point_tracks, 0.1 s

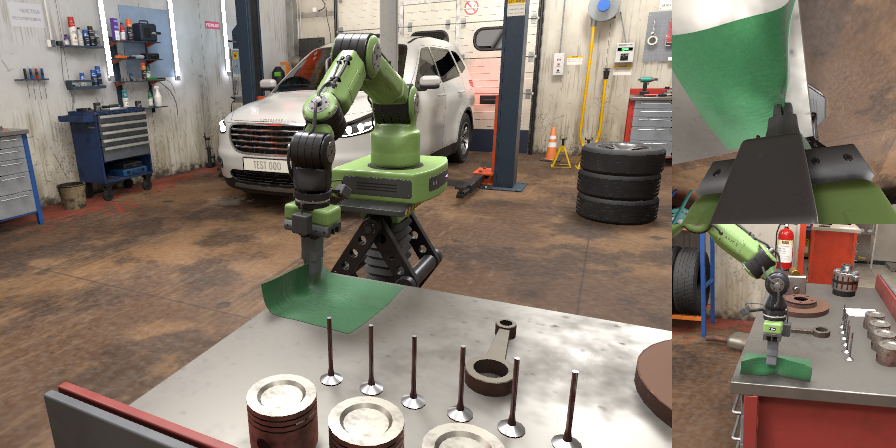R -45 81 975, -2 95 31, -87 -17 46, 2. Camera 410, -3 -96 -29
0: (311.6, 205.0, 0.937)
1: (316.3, 266.6, 0.970)
2: (306.5, 264.2, 0.980)

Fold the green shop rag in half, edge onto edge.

0: (340.6, 209.6, 0.908)
1: (330.7, 269.1, 0.954)
2: (321.8, 264.6, 0.961)
